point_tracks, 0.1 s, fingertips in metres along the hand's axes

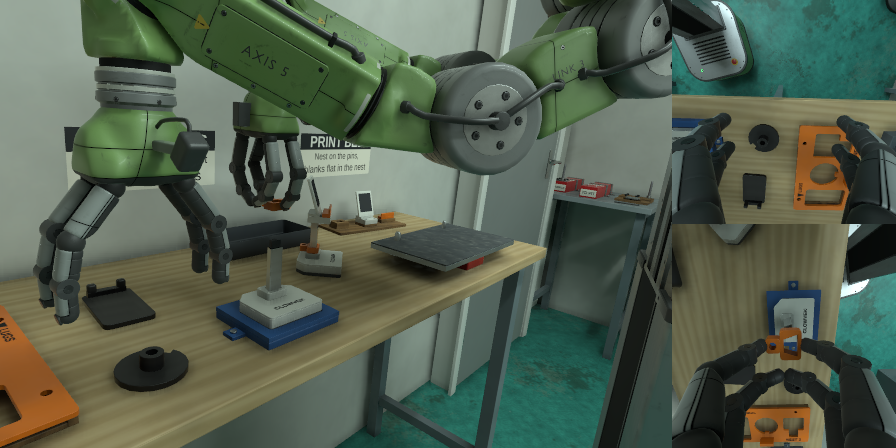R -105 -37 656, -7 97 25, 73 22 -65, 34, tips 19 -25 147, 18 25 147, -18 7 142, -18 -7 142. L -172 50 401, -7 97 24, -68 13 -72, 118, tips 19 67 147, 18 -67 147, -18 -67 147, -18 67 146. Base. Camera 318, 7 -97 -24
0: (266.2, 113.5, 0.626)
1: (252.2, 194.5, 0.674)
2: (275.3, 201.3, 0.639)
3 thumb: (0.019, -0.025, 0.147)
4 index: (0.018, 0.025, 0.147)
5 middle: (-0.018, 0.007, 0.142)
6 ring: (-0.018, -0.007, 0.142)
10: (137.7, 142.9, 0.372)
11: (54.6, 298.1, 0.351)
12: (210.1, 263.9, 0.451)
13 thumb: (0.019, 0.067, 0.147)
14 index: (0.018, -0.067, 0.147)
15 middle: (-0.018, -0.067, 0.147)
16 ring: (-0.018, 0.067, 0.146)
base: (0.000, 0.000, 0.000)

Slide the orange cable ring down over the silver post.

0: (265.5, 134.9, 0.634)
1: (254.0, 214.6, 0.676)
2: (270.8, 220.3, 0.650)
3 thumb: (0.019, -0.011, 0.143)
4 index: (0.018, 0.007, 0.141)
10: (138.0, 142.9, 0.372)
11: (54.7, 298.1, 0.351)
12: (210.4, 263.8, 0.451)
13 thumb: (0.019, 0.068, 0.147)
16 ring: (-0.018, 0.068, 0.147)
